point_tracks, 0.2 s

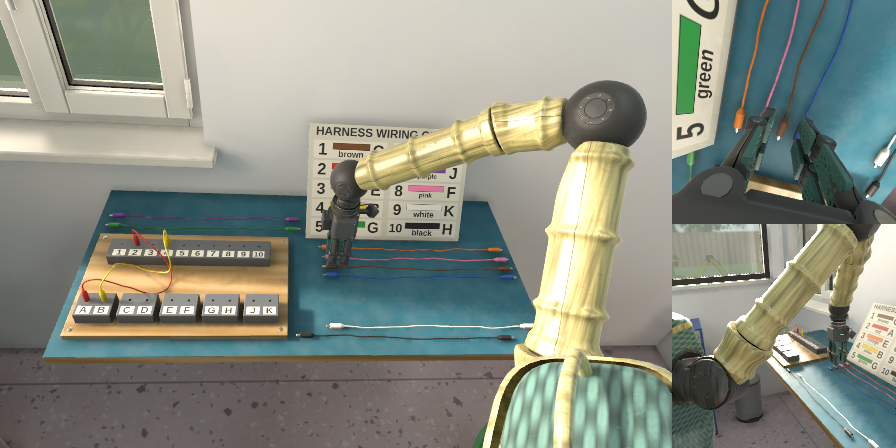R 3 72 1196, -12 72 68, 9 69 -71, 32. Base. Camera 931, 10 -72 -69
0: (342.7, 216.8, 1.113)
1: (335.5, 244.7, 1.214)
2: (337.4, 260.2, 1.177)
base: (0.000, 0.000, 0.000)

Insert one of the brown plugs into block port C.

0: (343.9, 219.5, 1.118)
1: (337.1, 246.9, 1.219)
2: (338.6, 262.4, 1.182)
